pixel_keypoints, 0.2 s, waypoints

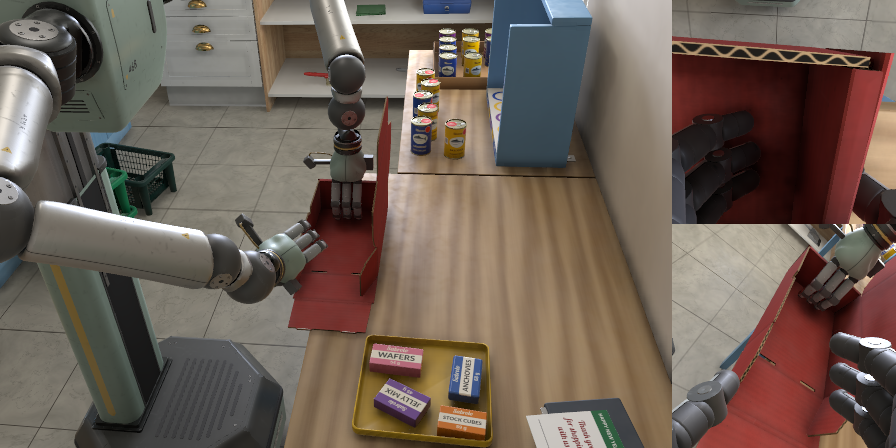R -75 53 1171, 22 -10 97, 73 -64 -23, 63, tips 0 -41 145, 23 40 146, 0 40 147, -23 40 147. L 32 -38 1463, 4 83 56, 15 -56 81, 35, tips 0 29 145, 23 -29 145, 0 -24 145, -23 -24 145. Base. Camera 1642, -5 -81 -58

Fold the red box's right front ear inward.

R431555517433548517476526512t500500500i500500500m500500500r500500500 L511408503515470500512485509t500492498i500503500m500502500r500502500 B500500500
